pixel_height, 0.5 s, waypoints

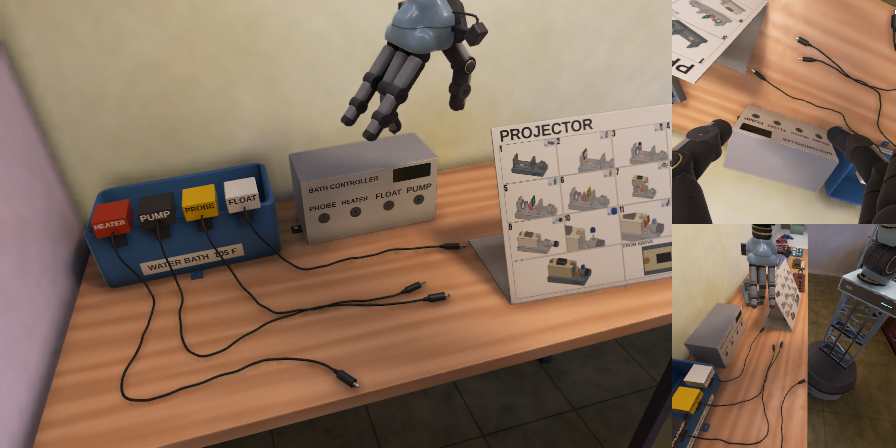R 121 295 740, 0 100 7, -86 3 -51, 104, tips 0 -69 176, 30 123 158, 0 58 178, -30 123 158. Camera 617, -4 56 82, 100 7 0

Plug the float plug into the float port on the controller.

R413144267505553504474t500516500i500501499m500489500r500501499
